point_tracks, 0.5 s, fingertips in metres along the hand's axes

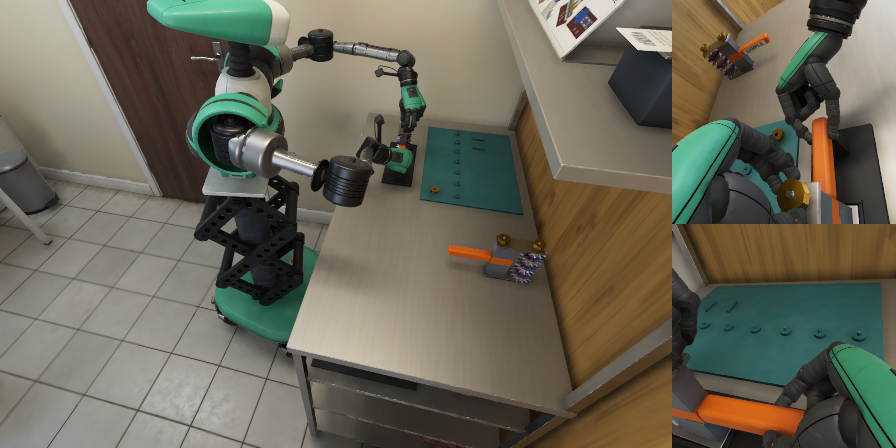R 233 -230 1240, 16 -2 99, 98 16 -15, 10, tips 15 29 124, 16 62 125, 6 45 63, -10 42 56, -22 41 51. L 251 -350 1254, 1 71 70, -23 -68 69, 19, tips 15 -27 124, 25 -63 125, 5 -60 124, -10 -42 56, -22 -41 51. Base. Camera 815, -1 -70 -71
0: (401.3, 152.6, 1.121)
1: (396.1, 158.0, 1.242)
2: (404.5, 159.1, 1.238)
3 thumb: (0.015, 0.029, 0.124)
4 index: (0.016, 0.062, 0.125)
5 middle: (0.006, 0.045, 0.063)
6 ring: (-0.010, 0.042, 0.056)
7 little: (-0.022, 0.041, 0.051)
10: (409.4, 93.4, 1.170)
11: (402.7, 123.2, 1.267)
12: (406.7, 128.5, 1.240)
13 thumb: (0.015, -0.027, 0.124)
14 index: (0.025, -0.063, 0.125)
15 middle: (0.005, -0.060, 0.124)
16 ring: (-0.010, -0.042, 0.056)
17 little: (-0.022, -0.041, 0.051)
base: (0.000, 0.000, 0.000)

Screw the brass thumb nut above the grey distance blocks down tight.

0: (401.3, 152.5, 1.122)
1: (397.5, 158.2, 1.242)
2: (403.1, 158.9, 1.238)
3 thumb: (0.017, 0.046, 0.119)
4 index: (0.018, 0.045, 0.119)
6 ring: (-0.010, 0.043, 0.056)
7 little: (-0.021, 0.041, 0.052)
10: (409.8, 93.4, 1.169)
11: (404.8, 124.1, 1.262)
12: (405.1, 127.5, 1.245)
13 thumb: (0.018, -0.060, 0.111)
14 index: (0.021, -0.045, 0.118)
15 middle: (0.006, -0.048, 0.119)
17 little: (-0.021, -0.041, 0.051)
